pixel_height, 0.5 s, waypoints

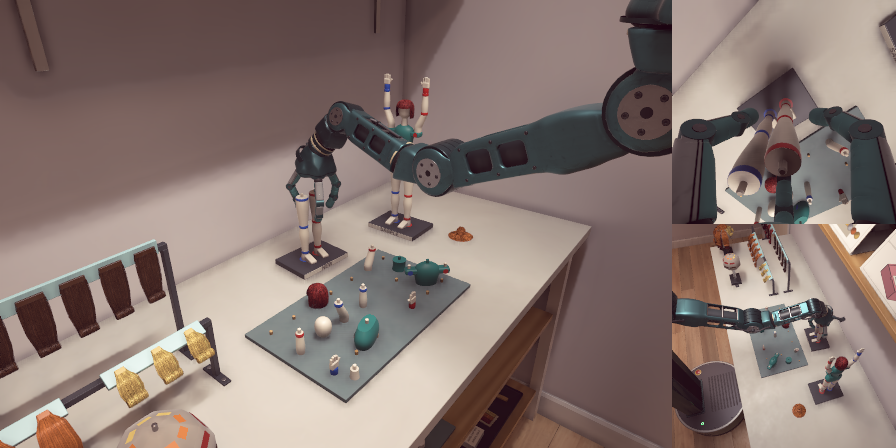R -60 455 1032, -5 100 9, 94 7 -34, 66, tips 0 -42 152, 36 21 152, -36 21 152. Base. Camera 596, -1 44 90, 100 2 0

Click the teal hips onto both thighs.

R312157266500500500501t500500500i500500500m500500500 B500500500
